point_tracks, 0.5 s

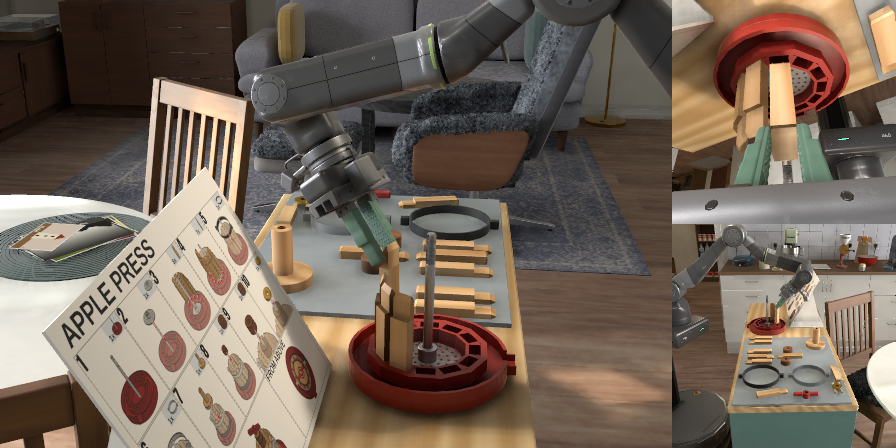R 59 34 1054, 49 87 -7, 62 -29 73, 23. Base. Camera 561, -1 -93 -36
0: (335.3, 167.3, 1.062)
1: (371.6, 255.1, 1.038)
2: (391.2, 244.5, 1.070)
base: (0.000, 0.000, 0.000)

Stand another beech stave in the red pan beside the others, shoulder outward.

0: (334.3, 172.5, 1.064)
1: (375.7, 257.4, 1.049)
2: (384.9, 252.3, 1.064)
